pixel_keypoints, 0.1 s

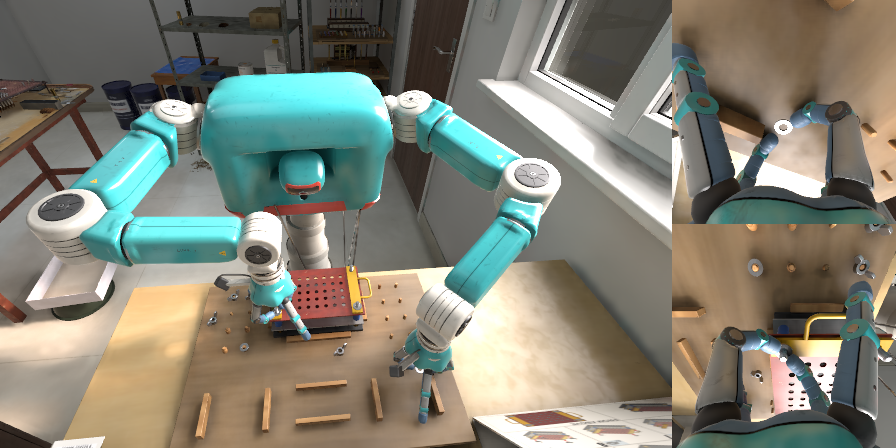R -123 184 655, 0 74 67, 64 -51 57, 14, tips 0 -14 111, 83 0 119, 0 13 111, -86 0 117. L 174 300 650, -1 74 67, -99 -11 12, 23, tips 0 18 111, 96 0 109, 0 -18 111, -96 0 109. Base. Camera 671, 1 -74 -67

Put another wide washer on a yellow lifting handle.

R432575500433640497447620502t500497500i499500500m500503500r500500500 L594672501574712501591716502t500496500i499500501m500505500r500500500 B500500500
